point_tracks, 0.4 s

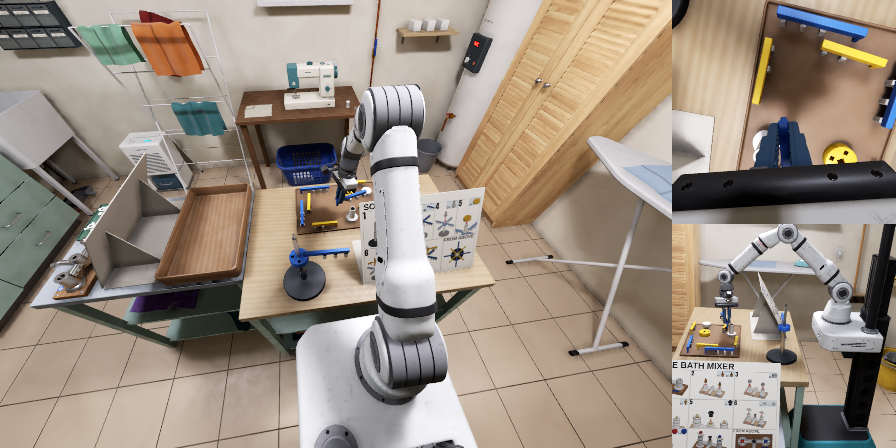R 14 -100 903, -19 68 71, -43 -71 56, 11. Base. Head -9 51. Camera 756, 0 -63 -78
0: (344.9, 173.3, 0.818)
1: (340.1, 200.6, 0.895)
2: (336.7, 195.7, 0.912)
base: (0.000, 0.000, 0.000)
head: (-0.157, 0.891)

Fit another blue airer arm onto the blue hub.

0: (332.6, 176.3, 0.752)
1: (329.8, 205.6, 0.829)
2: (326.1, 202.7, 0.838)
head: (-0.155, 0.891)
